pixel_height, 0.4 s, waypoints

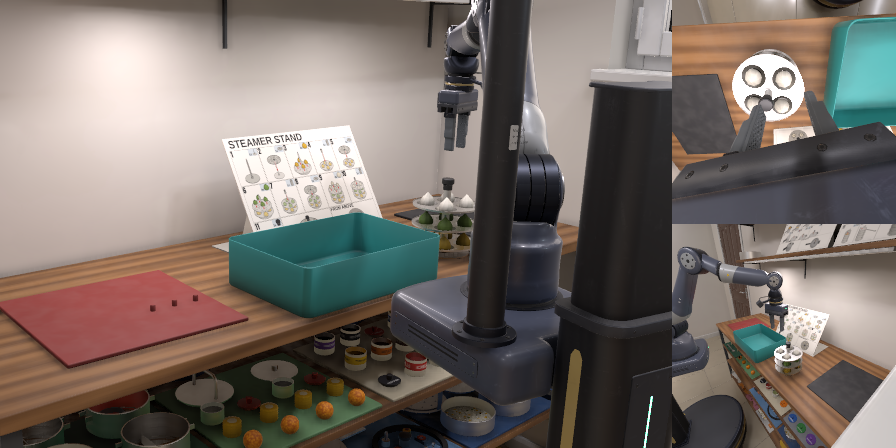R 276 270 1754, -1 100 0, -55 0 -83, 50. Base. Camera 543, 1 26 97, 100 -3 0

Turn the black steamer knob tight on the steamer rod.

done
